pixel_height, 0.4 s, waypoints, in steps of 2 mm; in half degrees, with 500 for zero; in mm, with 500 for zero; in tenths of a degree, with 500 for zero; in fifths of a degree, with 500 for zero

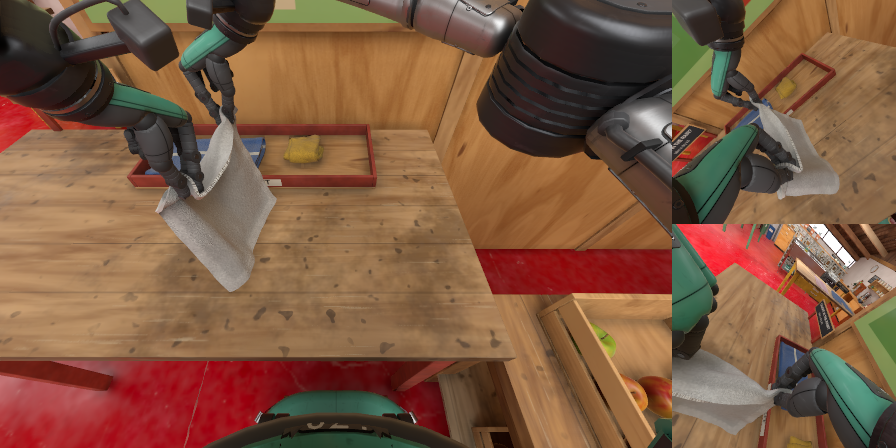R -194 230 424, -2 100 1, -96 -2 26, 0, tips 14 38 125, 25 50 126, 6 53 126, -10 43 56, -22 42 51. L -194 232 251, -1 99 -16, -8 -16 -98, 0, tips 13 -39 125, 24 -51 126, 5 -54 125, -10 -43 56, -22 -42 51. Base. Head 0 46. Camera 1319, 0 78 62, 100 0 0

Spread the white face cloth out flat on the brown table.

R221113544t507547473i492479488m498478486r500500500l501499501 L185184543t509456474i492524488m499520488r500500500l500500500 B500500500
